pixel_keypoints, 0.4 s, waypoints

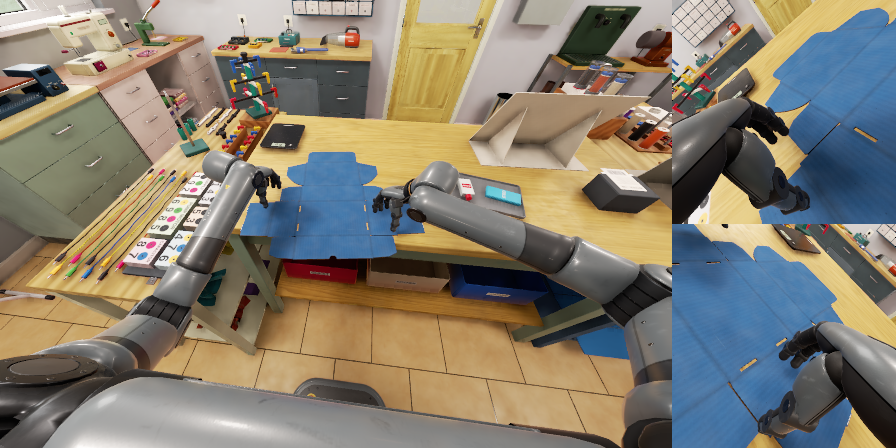R 152 -21 685, -6 70 71, -38 -67 64, 72, tips 17 2 124, 28 91 125, 6 91 125, -17 92 121. L -219 -100 751, 6 59 80, -23 79 -57, 72, tips 16 -2 124, 28 -91 125, 6 -91 125, -17 -91 121. Base. Head 7 50. Camera 562, 0 -64 -77

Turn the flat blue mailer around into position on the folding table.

R565411579562476554555448572t500500500i500500500m500500500r500500500 L424409508429473473435445503t500500500i500500500m500500500r500500500 B500500500
